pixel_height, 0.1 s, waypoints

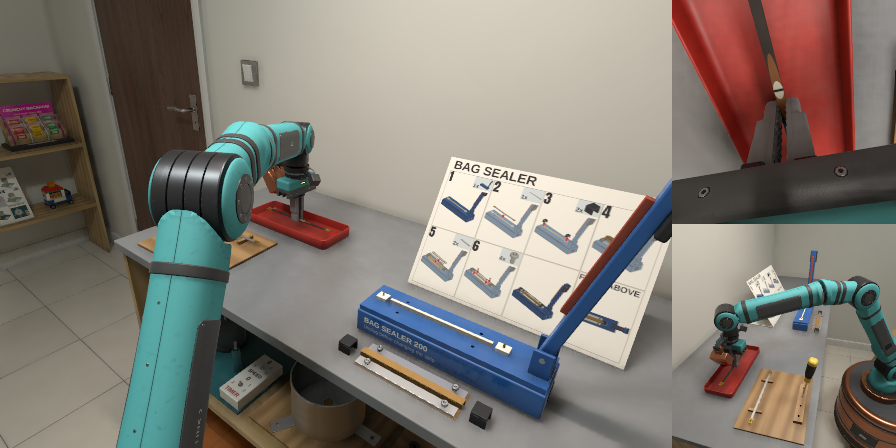R -100 481 1077, 0 100 0, -62 0 -79, 7. Base. Camera 518, 1 42 91, 100 -2 0

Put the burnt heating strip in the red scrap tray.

R296221019500500500493 B501501500
